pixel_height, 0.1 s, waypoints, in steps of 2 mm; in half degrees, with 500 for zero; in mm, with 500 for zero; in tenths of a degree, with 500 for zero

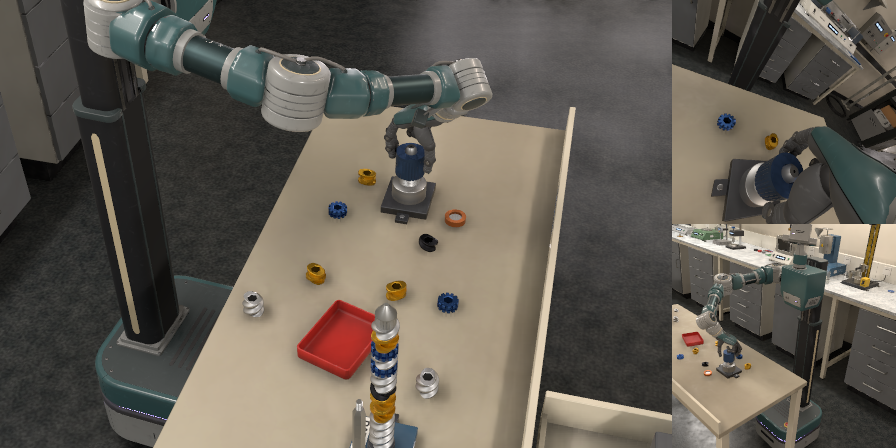R 131 1035 1406, 2 100 -1, -72 2 69, 63, tips 15 8 124, 23 86 126, 7 86 126, -10 40 66, -22 39 60. Base. Camera 1919, -1 65 76, 100 1 0

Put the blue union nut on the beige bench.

R410157442502553499499t500500500i500500500m500500500r500500500l500501499 B500500499
